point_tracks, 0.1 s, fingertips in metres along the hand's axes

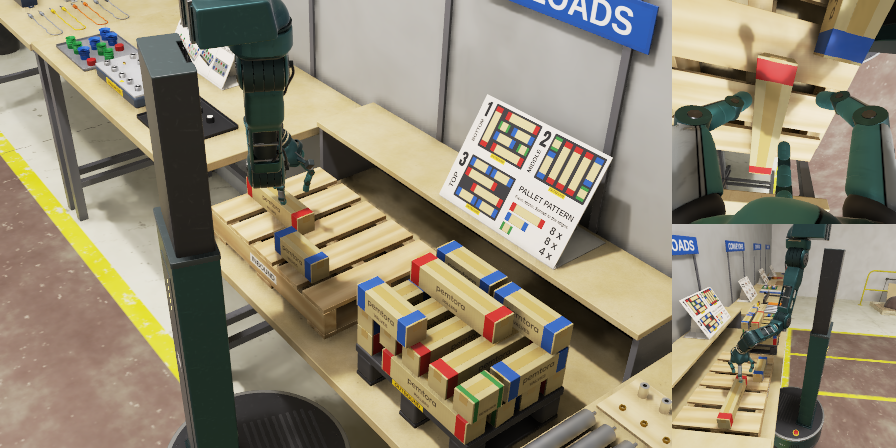R -135 -95 2439, 1 83 56, -96 17 -24, 84, tips 0 -50 152, 44 25 153, -43 25 152. Base. Camera 1520, -1 -83 -56
0: (285.3, 152.1, 2.372)
1: (305.0, 186.3, 2.452)
2: (269.3, 192.3, 2.427)
3 thumb: (0.000, -0.050, 0.152)
4 index: (0.044, 0.025, 0.153)
5 middle: (-0.043, 0.025, 0.152)
base: (0.000, 0.000, 0.000)

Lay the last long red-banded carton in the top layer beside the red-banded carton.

0: (276.8, 149.0, 2.414)
1: (295.0, 181.2, 2.501)
2: (261.9, 189.7, 2.463)
3 thumb: (0.000, -0.051, 0.153)
4 index: (0.043, 0.025, 0.153)
base: (0.000, 0.000, -0.001)
